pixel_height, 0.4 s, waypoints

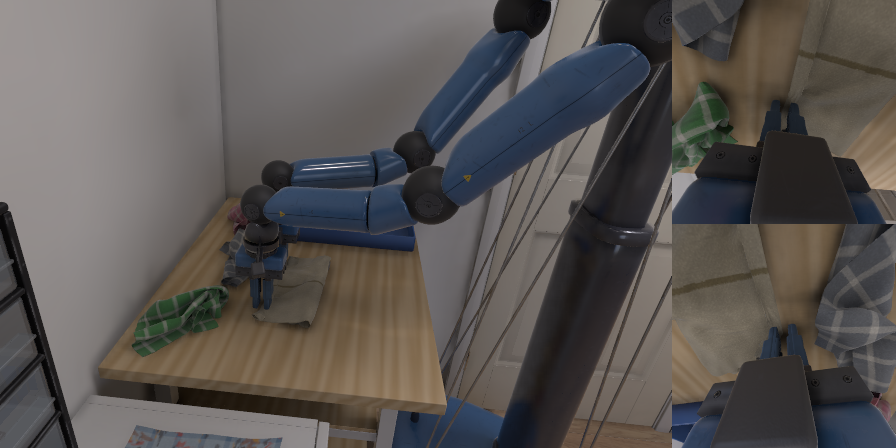R -104 570 923, 0 100 0, -99 0 11, 14. L -120 569 770, 0 100 0, 100 0 -10, 13. Base. Camera 583, 3 44 90, 100 -6 0

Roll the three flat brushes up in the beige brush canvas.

R272263011500500500499 L253299013500500500499 B500500500
